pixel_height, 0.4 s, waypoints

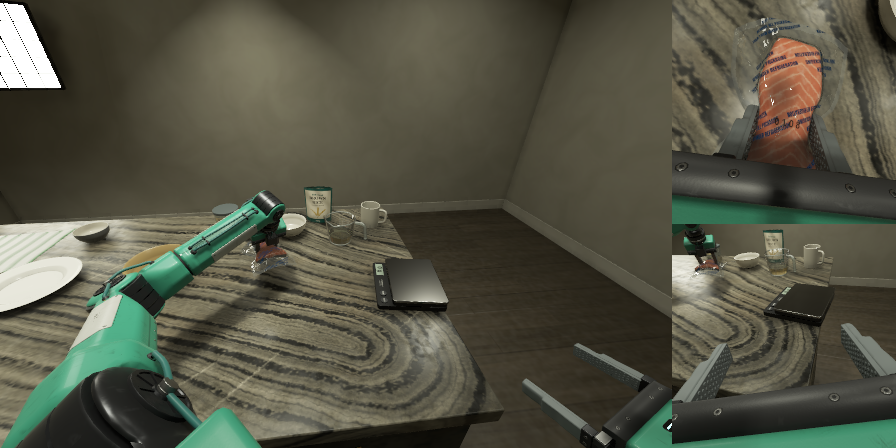R 336 384 236, -38 23 90, 91 -11 41, 110. L -238 498 737, -24 90 37, 84 0 54, 51. Camera 589, 0 48 88, 100 0 0

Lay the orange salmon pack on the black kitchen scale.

R558371205500500500500 L266246094500500500498
